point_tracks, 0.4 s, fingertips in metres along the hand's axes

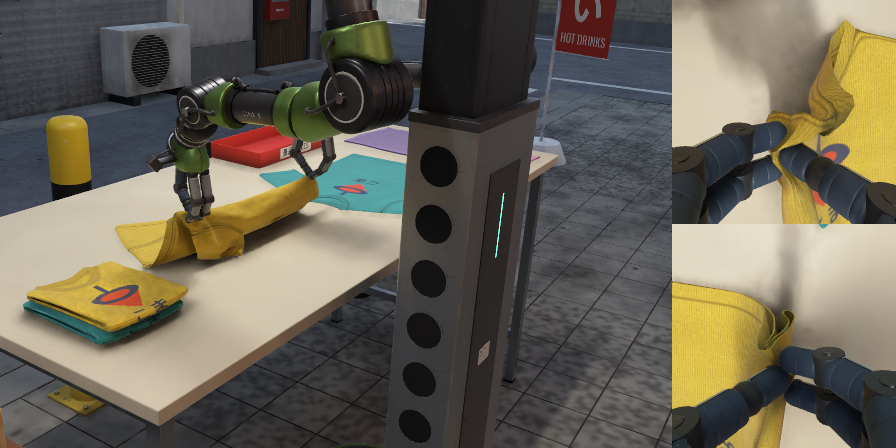R -54 -115 1700, -7 95 31, 94 17 -30, 0, tips 0 -5 142, 12 6 144, -12 6 144. L -265 -20 1421, -2 92 39, -63 -31 71, 0, tips 0 6 143, 12 -7 145, -12 -7 145. Base. Camera 603, 4 -94 -35
0: (314.0, 117.5, 1.663)
1: (306.5, 170.5, 1.703)
2: (314.9, 171.9, 1.697)
3 thumb: (0.000, -0.005, 0.142)
4 index: (0.012, 0.006, 0.144)
5 middle: (-0.012, 0.006, 0.144)
10: (187.9, 150.3, 1.374)
11: (189.1, 210.7, 1.428)
12: (194.5, 214.0, 1.414)
13 thumb: (0.000, 0.006, 0.143)
14 index: (0.012, -0.007, 0.145)
15 middle: (-0.012, -0.007, 0.145)
base: (0.000, 0.000, 0.000)

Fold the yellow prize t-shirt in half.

0: (322.5, 129.4, 1.659)
1: (314.8, 182.3, 1.699)
2: (323.2, 183.7, 1.693)
3 thumb: (0.000, 0.008, 0.134)
4 index: (0.012, -0.004, 0.139)
5 middle: (-0.012, -0.004, 0.139)
10: (198.0, 164.8, 1.369)
11: (198.7, 224.9, 1.423)
12: (204.3, 228.3, 1.408)
13 thumb: (0.000, -0.009, 0.135)
14 index: (0.012, 0.006, 0.138)
15 middle: (-0.012, 0.006, 0.139)
